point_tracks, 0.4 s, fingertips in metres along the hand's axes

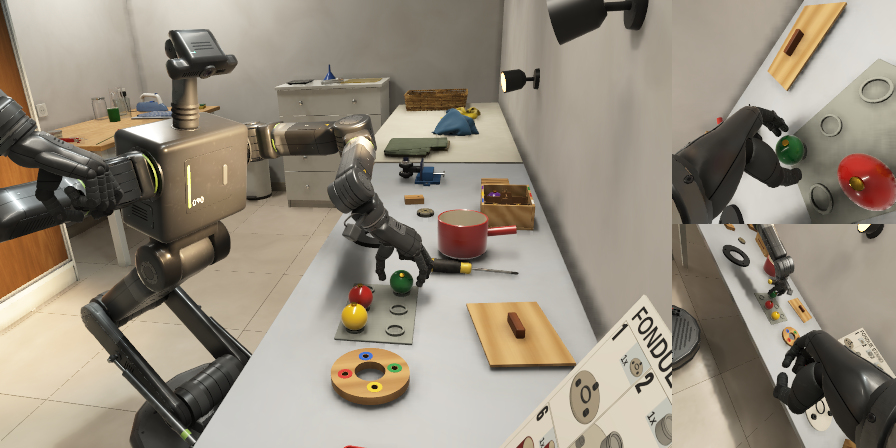R -346 -1 714, 5 93 36, 93 -18 33, 1, tips 18 34 107, 19 59 108, 7 43 74, -10 40 66, -22 39 60. L 138 111 1072, 5 82 57, -98 -8 19, 63, tips 16 -8 125, 24 -85 125, 6 -86 126, -10 -40 66, -22 -39 59. Base. Camera 1316, -5 -93 -35
0: (67.9, 137.3, 0.671)
1: (80.1, 223.6, 0.710)
2: (96.7, 220.9, 0.717)
3 thumb: (0.018, 0.034, 0.107)
4 index: (0.019, 0.059, 0.108)
5 middle: (0.007, 0.043, 0.074)
6 ring: (-0.010, 0.040, 0.066)
7 little: (-0.022, 0.039, 0.060)
10: (401.9, 229.6, 1.003)
11: (380.9, 273.9, 1.080)
12: (420.2, 277.7, 1.064)
13 thumb: (0.016, -0.008, 0.125)
14 index: (0.024, -0.085, 0.125)
15 middle: (0.006, -0.086, 0.126)
16 ring: (-0.010, -0.040, 0.066)
17 little: (-0.022, -0.039, 0.059)
base: (0.000, 0.000, 0.000)

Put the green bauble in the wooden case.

0: (67.5, 137.5, 0.671)
1: (79.7, 223.9, 0.710)
2: (96.4, 221.1, 0.717)
3 thumb: (0.018, 0.035, 0.107)
4 index: (0.019, 0.058, 0.108)
5 middle: (0.006, 0.043, 0.073)
7 little: (-0.021, 0.039, 0.060)
10: (401.4, 232.5, 1.007)
11: (380.6, 276.5, 1.083)
12: (419.7, 280.3, 1.067)
16 ring: (-0.010, -0.040, 0.065)
17 little: (-0.021, -0.039, 0.058)
